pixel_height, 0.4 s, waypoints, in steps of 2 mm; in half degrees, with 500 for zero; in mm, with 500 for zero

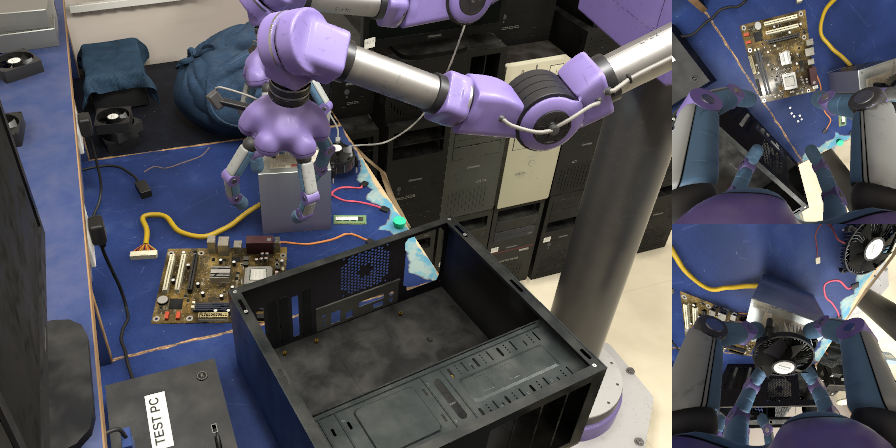R -87 717 1156, 14 97 -21, 95 -19 -26, 82, tips 0 -51 178, 49 0 178, 1 51 178, -51 0 178. L -94 673 923, -15 98 10, -55 -16 82, 108, tips 0 64 179, 64 0 179, 0 -64 179, -64 0 179. Camera 1681, 0 63 78, 100 0 0

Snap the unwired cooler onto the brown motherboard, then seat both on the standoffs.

R289138477500500500485t500523492i469499488m499468488r532500488 L276187504500500500501t500500500i500500500m500500500r500500500
